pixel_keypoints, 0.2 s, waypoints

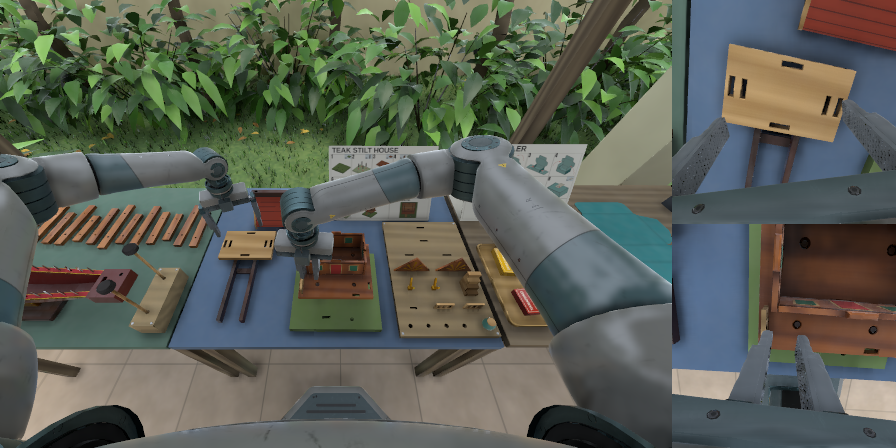R -73 137 675, -1 63 77, 100 7 -5, 26. L -330 10 834, 0 64 77, 94 -26 22, 128. Base. Head 0 50. Camera 1550, 0 -64 -77

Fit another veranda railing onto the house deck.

R524548509514575517528588497 L391466500425495500381512500 B500499500
